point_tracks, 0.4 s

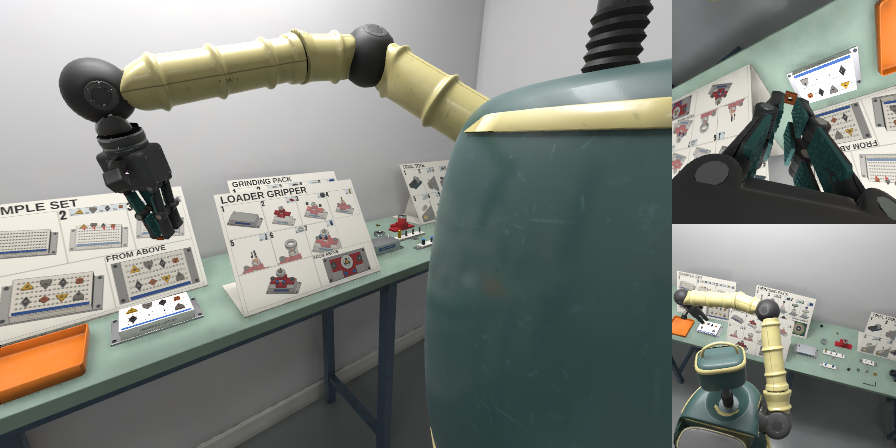R -320 0 560, 7 82 57, -99 0 12, 12. Base. Camera 1276, -2 -96 -28
0: (134.4, 163.1, 0.491)
1: (171.6, 222.8, 0.558)
2: (155.7, 222.8, 0.562)
base: (0.000, 0.000, 0.000)

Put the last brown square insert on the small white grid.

0: (122.4, 205.2, 0.544)
1: (156.6, 255.5, 0.610)
2: (143.6, 254.9, 0.615)
